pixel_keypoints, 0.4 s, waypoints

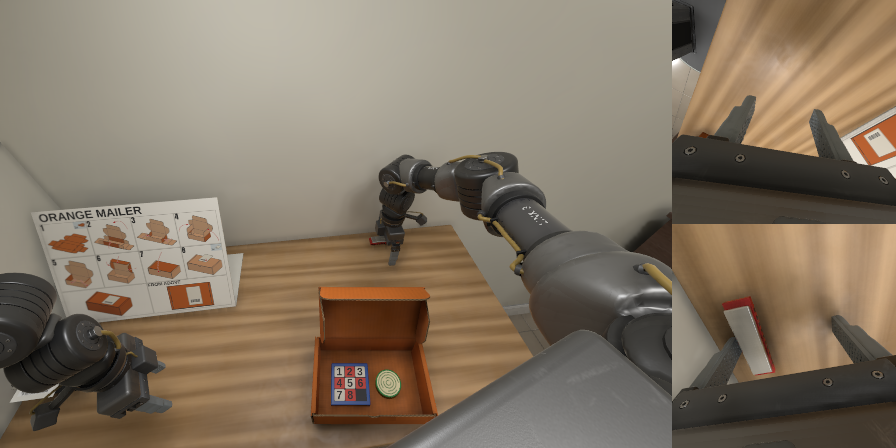R 166 76 903, 0 72 70, 14 69 -71, 110. L -328 301 517, 15 65 74, -54 -58 61, 67. Base. Head -25 44. Camera 694, 0 -72 -69

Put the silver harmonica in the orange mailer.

R555494499547519484553549516 L276714500321708500328774499 B500500500
